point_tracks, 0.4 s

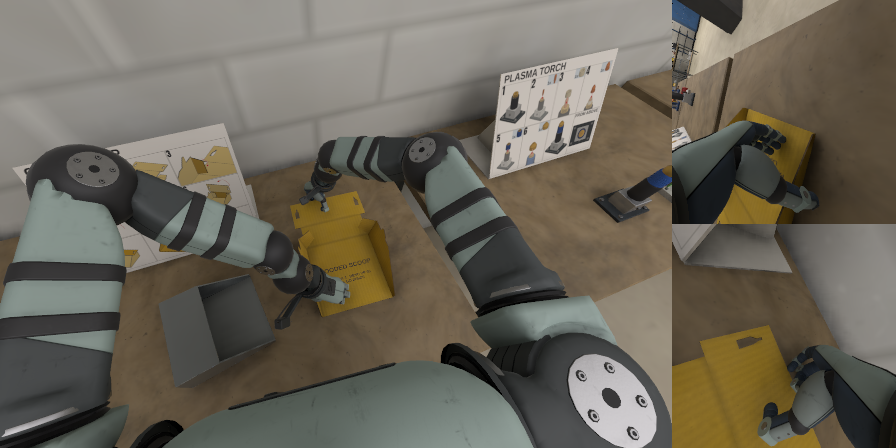R -55 -54 813, 15 69 70, -56 -52 64, 31, tips 13 9 91, 13 70 91, 5 36 63, -8 34 55. L -32 173 646, -27 31 91, -95 -21 -21, 72, tips 13 3 105, 18 -81 105, 3 -82 105, -11 -83 102. Base. Head -13 58. Camera 666, 0 -53 -85
0: (308.1, 172.2, 0.729)
1: (321.4, 209.2, 0.797)
2: (312.6, 201.0, 0.830)
3: (0.013, 0.009, 0.091)
4: (0.013, 0.070, 0.091)
5: (0.005, 0.036, 0.063)
6: (-0.008, 0.034, 0.055)
10: (335.0, 291.0, 0.537)
11: (302.7, 292.3, 0.636)
12: (339.7, 298.0, 0.656)
13: (0.013, 0.003, 0.105)
14: (0.018, -0.081, 0.105)
15: (0.003, -0.082, 0.105)
16: (-0.011, -0.083, 0.102)
base: (0.000, 0.000, 0.000)
head: (-0.230, 1.010)

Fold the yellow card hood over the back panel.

0: (308.6, 174.9, 0.727)
1: (322.0, 211.9, 0.794)
2: (313.1, 203.6, 0.827)
4: (0.012, 0.069, 0.092)
10: (334.0, 291.5, 0.546)
11: (300.7, 292.2, 0.643)
12: (336.4, 297.8, 0.666)
14: (0.018, -0.078, 0.107)
